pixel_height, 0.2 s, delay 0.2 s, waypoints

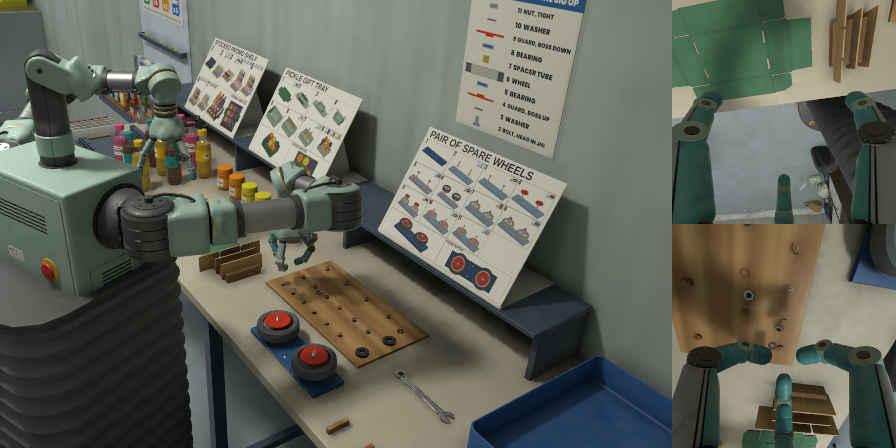R -89 846 1398, 0 100 0, -97 0 -25, 30, tips 0 -23 133, 20 12 132, -20 12 133. L -422 674 1599, 0 100 0, 84 0 -54, 142, tips 0 82 147, 71 -41 147, -71 -41 147. Base. Camera 923, 2 46 89, 100 -4 0

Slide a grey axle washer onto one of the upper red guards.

R288270046500488500501t500500500i500500500m500500500 L170167250 B500500500
